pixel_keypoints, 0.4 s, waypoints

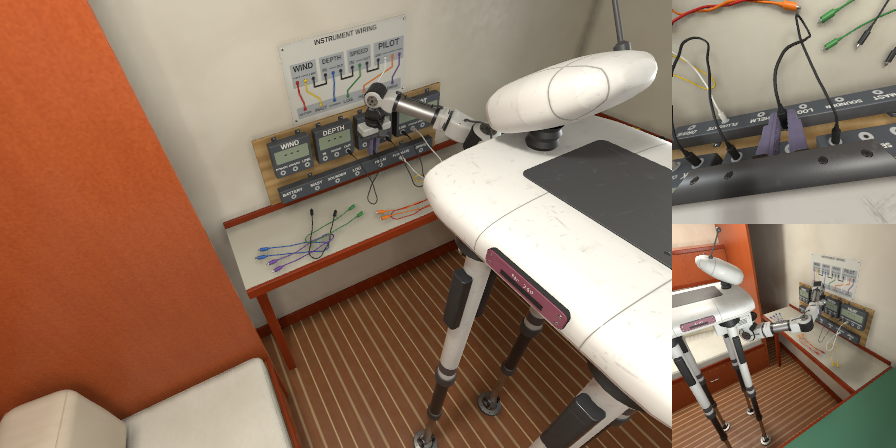R 138 -276 1311, 4 63 77, -89 37 -26, 12. Base. Camera 1705, -11 -72 -68

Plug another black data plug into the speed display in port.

R535346514536385512531387515 B500500500
